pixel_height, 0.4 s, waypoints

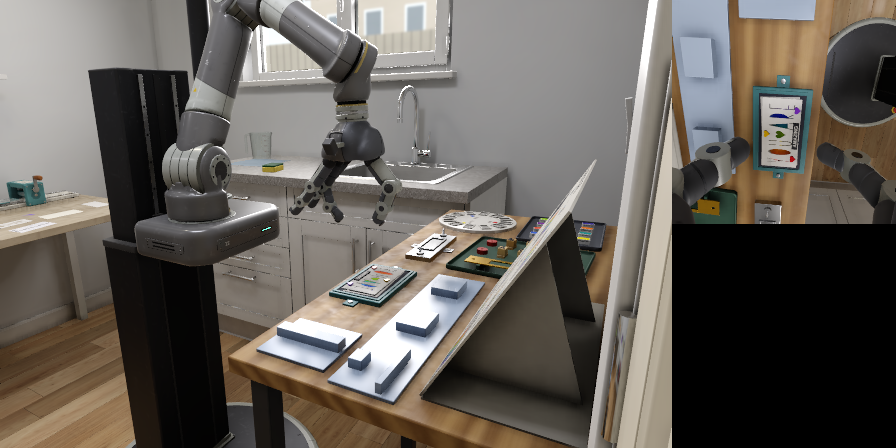R 36 216 868, 4 100 -2, -86 4 51, 64, tips 0 -45 170, 30 123 159, 0 42 172, -30 124 157. Camera 379, -1 26 97, 100 2 0

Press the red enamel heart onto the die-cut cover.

R345216168500500501499t500501499i500502498m500500500r500500500
